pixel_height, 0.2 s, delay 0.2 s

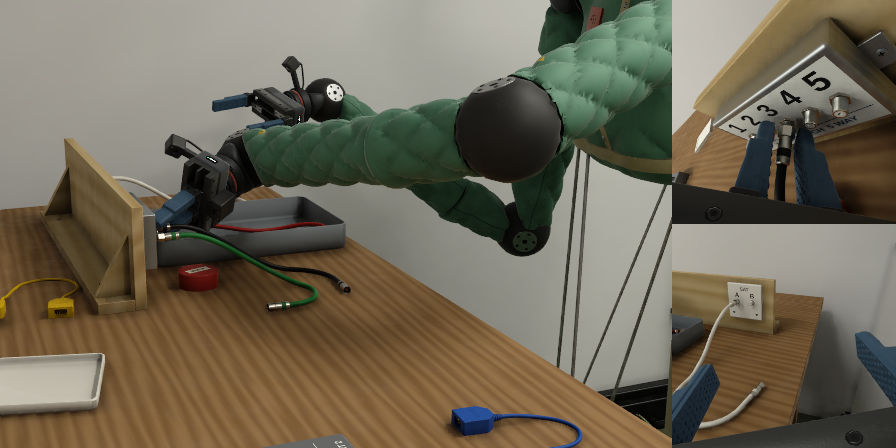R -188 317 1987, -80 7 -60, -59 -26 76, 110. L -238 371 1393, -53 29 -80, -19 87 45, 17. Camera 452, 0 25 97, 100 0 0

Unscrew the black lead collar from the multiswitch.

R234117135500500500500 L158226081549500521483
